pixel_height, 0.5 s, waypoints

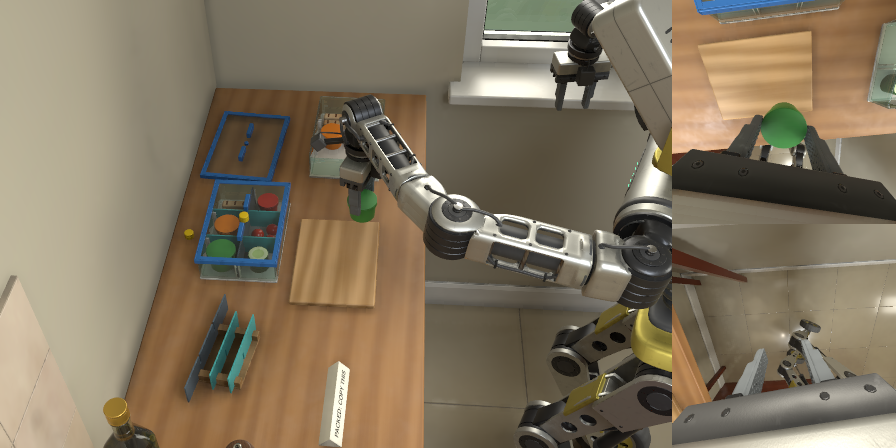R 489 1134 1449, 0 100 0, 100 0 9, 48. L 30 1157 1188, 0 100 0, 40 0 91, 59. Base. Camera 1305, -1 72 69, 100 2 0

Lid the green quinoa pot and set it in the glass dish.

R571102171 L361197149500500500486 B520500481
